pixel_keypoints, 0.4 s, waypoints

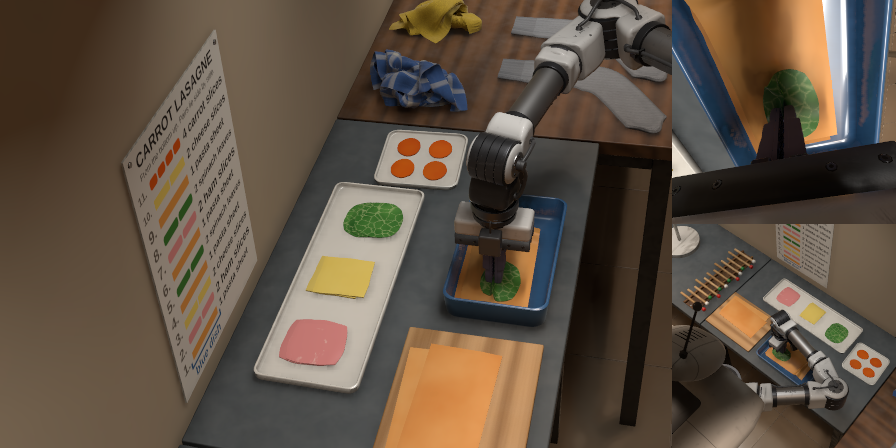R 244 76 1660, 9 75 66, 96 11 -27, 3. Base. Camera 1980, -9 -76 -64

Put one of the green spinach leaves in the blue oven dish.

R655491504638574506673581501 B500500500
